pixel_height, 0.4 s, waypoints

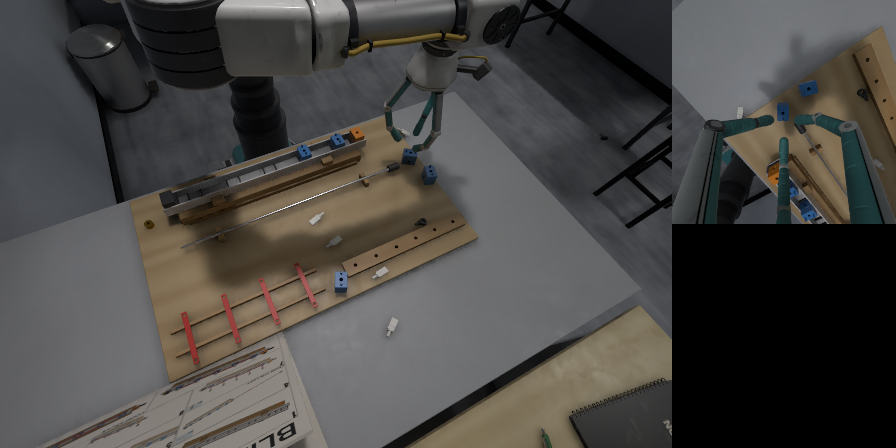R 174 521 502, 0 100 -1, -61 -1 -79, 35, tips 0 -24 199, 21 13 199, -20 12 200. Base. Camera 607, 3 87 49, 100 -3 0

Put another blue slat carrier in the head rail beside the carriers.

R409151043500499500501t500500500i500500500m500500500 B500500500
